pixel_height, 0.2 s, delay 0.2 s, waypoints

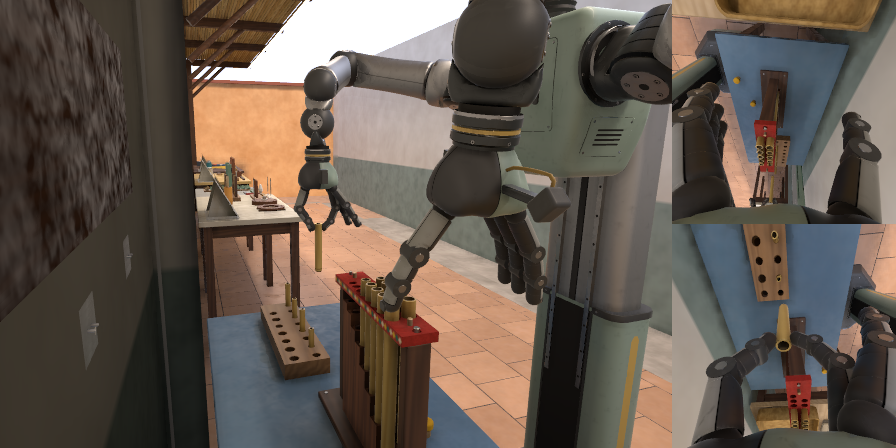R -41 204 1014, 0 100 0, 95 0 31, 13, tips 0 -17 145, 23 83 143, 0 14 146, -23 90 139. L 127 151 426, -4 99 16, -95 1 -30, 126, tips 0 76 145, 23 -74 147, 0 -74 147, -23 -74 147. Base. Camera 567, 0 20 98, 100 0 0

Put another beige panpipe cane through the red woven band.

R330211408499501500487t500505499i500500500m500493498r500501500 L459287416 B500500500
